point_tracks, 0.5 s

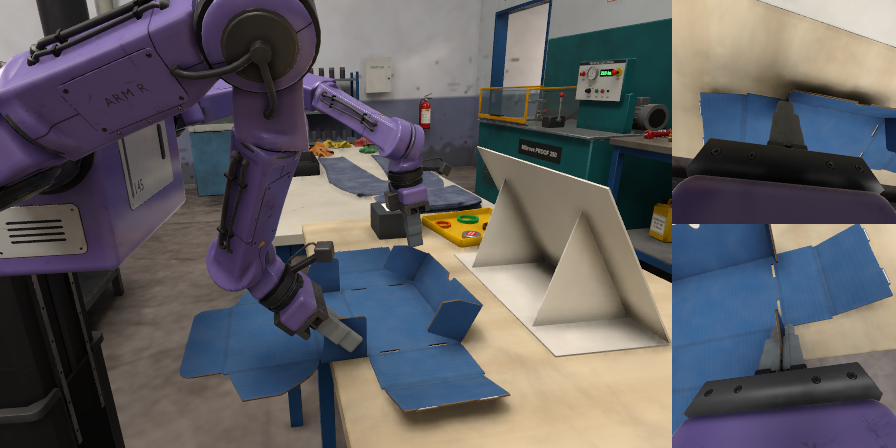R 21 175 659, 73 61 31, 15 30 -94, 7. L 165 33 894, 19 92 33, 18 30 -94, 0. Base. Camera 413, -4 -95 -31
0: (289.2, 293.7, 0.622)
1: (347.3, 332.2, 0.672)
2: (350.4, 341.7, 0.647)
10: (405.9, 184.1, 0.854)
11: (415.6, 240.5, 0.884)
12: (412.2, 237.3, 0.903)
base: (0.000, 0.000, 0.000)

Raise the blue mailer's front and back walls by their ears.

0: (290.7, 293.6, 0.624)
1: (349.2, 332.9, 0.671)
2: (351.7, 341.5, 0.648)
10: (402.7, 187.6, 0.853)
11: (409.4, 244.9, 0.882)
12: (405.7, 241.2, 0.903)
